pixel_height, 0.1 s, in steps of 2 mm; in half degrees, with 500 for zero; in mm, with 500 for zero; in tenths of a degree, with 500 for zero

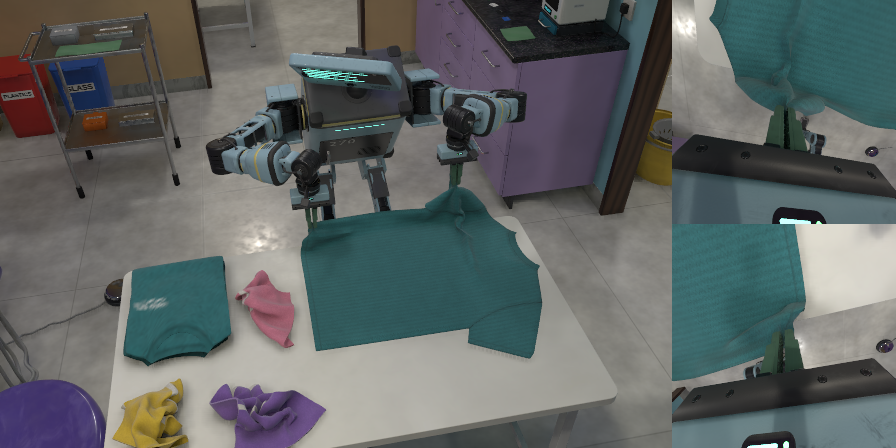R -131 1282 1495, 1 100 -7, -99 0 -15, 5. L 311 1216 1598, 2 100 -8, -99 0 -16, 4. Base. Camera 2172, -3 65 76, 100 5 0

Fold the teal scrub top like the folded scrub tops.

R312225446504500500502 L458184481503500500496 B500500500
